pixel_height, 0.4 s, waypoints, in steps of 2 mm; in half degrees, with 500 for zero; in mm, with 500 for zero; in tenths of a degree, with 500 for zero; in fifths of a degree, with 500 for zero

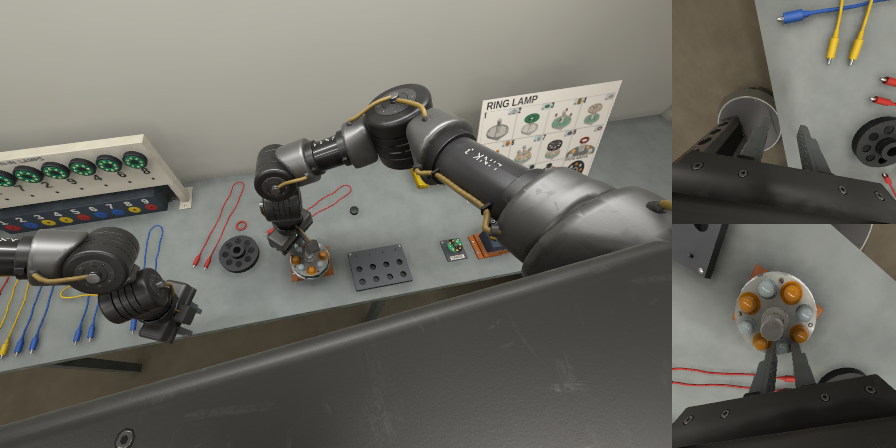R -107 687 326, 0 100 0, -56 0 -83, 21. L -333 672 132, 0 100 0, 20 0 98, 38. Base. Head -15 60. Camera 1545, 0 87 50, 100 0 0

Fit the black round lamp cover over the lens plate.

R295242441500498500500 L195307439500500500514 B500500500
